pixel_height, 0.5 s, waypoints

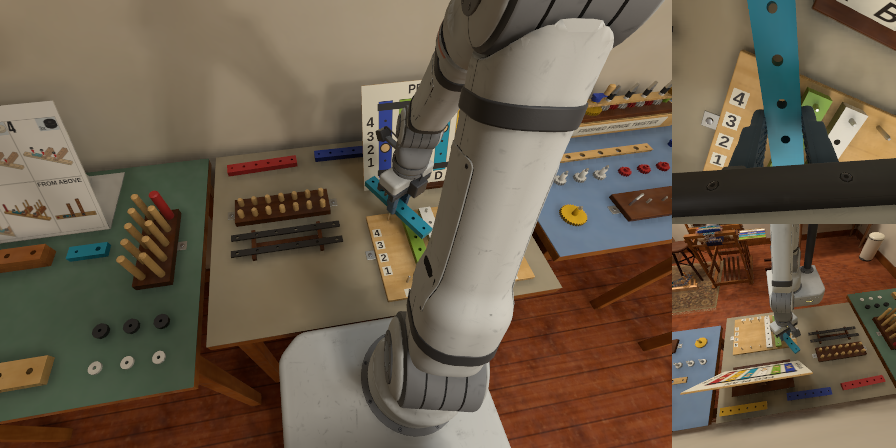R 143 602 456, -1 100 1, 79 0 61, 29. Base. Camera 675, 0 83 55, 100 0 0

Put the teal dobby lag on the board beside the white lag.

R442220063499541499489
